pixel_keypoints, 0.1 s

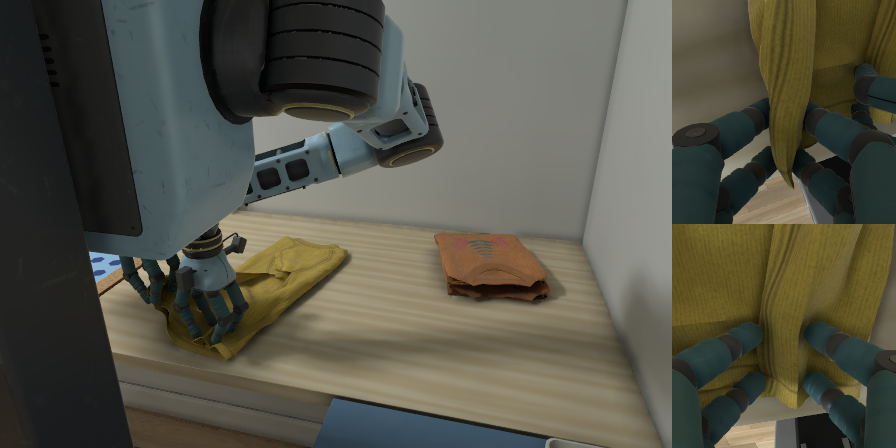R -195 164 779, 2 93 38, 88 16 -45, 25, tips 18 -21 131, 19 20 131, -19 21 131, -19 -20 131. L -290 108 804, 21 93 30, 82 0 -57, 0, tips 19 8 132, 19 -8 132, -19 -8 133, -19 8 133. Base. Camera 465, -2 -93 -38

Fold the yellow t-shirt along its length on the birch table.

R370546495369642494388652497t500500500i500500500m500500500r500500500 L300495500t500468478i500545461m500544462r500457462 B500500500
